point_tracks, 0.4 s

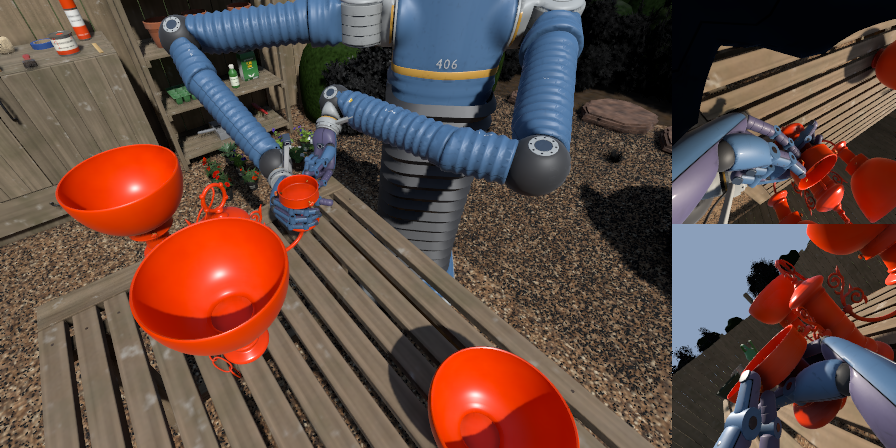R -42 -29 735, 83 38 -41, -56 58 -59, 23, tips 19 9 146, 23 51 141, 6 43 138, -10 54 137. L -65 -109 761, -41 57 -71, -8 -80 -59, 0, tips 20 -31 144, 26 -57 146, 5 -31 67, -8 -29 61. Camera 651, -3 -71 -70
0: (275.1, 191.0, 0.785)
1: (321.9, 204.2, 0.748)
2: (310.2, 215.2, 0.722)
3: (0.019, 0.009, 0.146)
4: (0.023, 0.051, 0.141)
5: (0.006, 0.043, 0.138)
6: (-0.010, 0.054, 0.137)
10: (329.0, 153.0, 0.846)
11: (306.1, 171.1, 0.755)
12: (307.3, 178.9, 0.767)
13: (0.020, -0.031, 0.144)
14: (0.026, -0.057, 0.146)
15: (0.005, -0.031, 0.067)
16: (-0.008, -0.029, 0.061)

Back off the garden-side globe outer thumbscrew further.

0: (275.2, 191.2, 0.786)
1: (320.2, 205.7, 0.745)
2: (312.0, 213.5, 0.728)
3: (0.020, 0.021, 0.146)
4: (0.020, 0.037, 0.136)
6: (-0.010, 0.051, 0.136)
10: (326.3, 151.5, 0.842)
11: (307.8, 171.0, 0.748)
12: (305.0, 177.5, 0.761)
13: (0.022, -0.038, 0.143)
14: (0.023, -0.045, 0.142)
15: (0.005, -0.030, 0.068)
